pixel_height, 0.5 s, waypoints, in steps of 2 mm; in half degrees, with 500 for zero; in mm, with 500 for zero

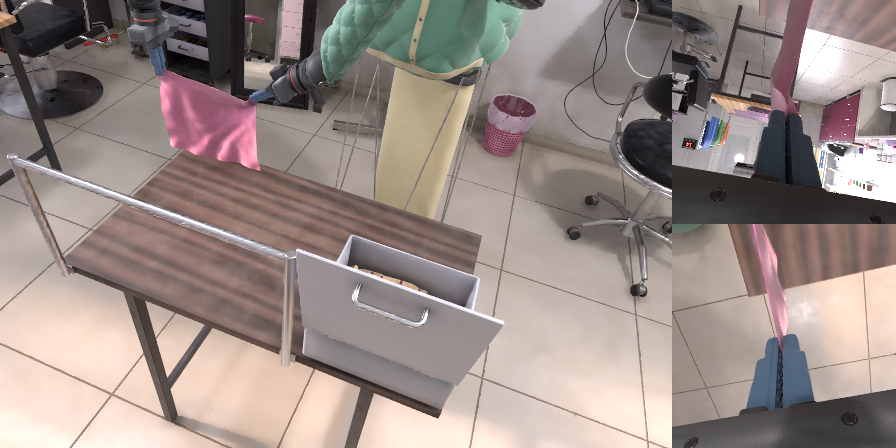R -395 626 1179, 7 100 -3, -35 0 -94, 2. L -135 625 1083, -77 57 29, -35 0 -94, 2. Camera 1653, 7 69 72, 100 -10 0

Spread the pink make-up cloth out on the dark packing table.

R151085500507500498502 L250113499506500497502
